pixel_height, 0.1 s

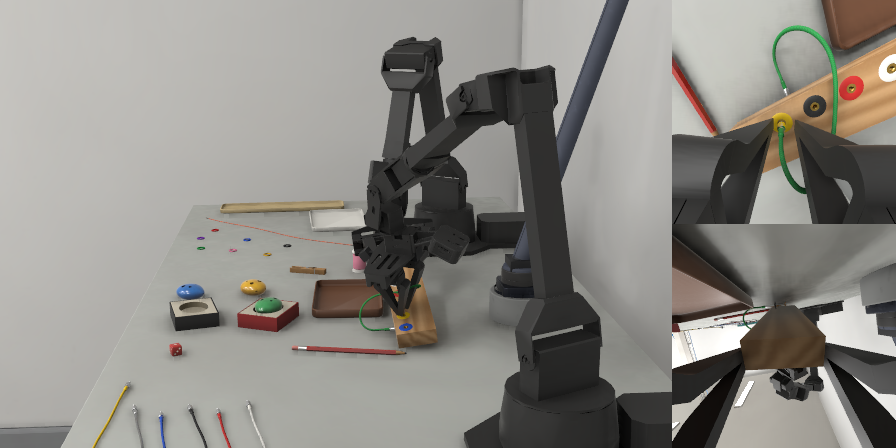R 99 454 1553, 4 19 -98, 99 -14 2, 60. L 93 473 1370, 13 97 22, 48 -25 84, 19. Camera 527, -1 24 97, 100 2 0

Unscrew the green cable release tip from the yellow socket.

R398260072500500500496 L402305054500500500493
